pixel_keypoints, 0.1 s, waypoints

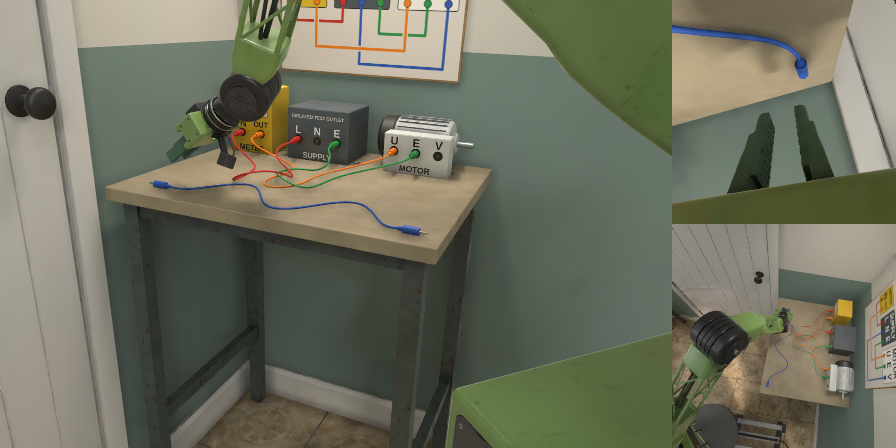R -316 -134 1104, -70 41 58, -50 29 -82, 24. Base. Camera 336, 3 -93 -35

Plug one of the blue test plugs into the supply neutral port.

R374355495344399490329407488 B500500500
